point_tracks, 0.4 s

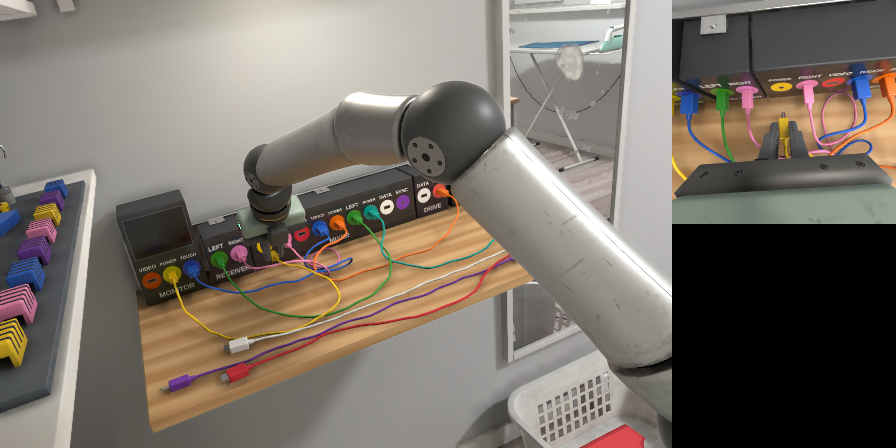R -120 53 959, -7 62 78, 91 -28 30, 14. Base. Camera 482, -15 -90 -40
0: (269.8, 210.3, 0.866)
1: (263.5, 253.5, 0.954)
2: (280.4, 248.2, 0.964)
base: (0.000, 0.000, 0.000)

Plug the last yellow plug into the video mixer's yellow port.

0: (269.2, 212.8, 0.877)
1: (264.6, 249.8, 0.973)
2: (274.4, 246.8, 0.979)
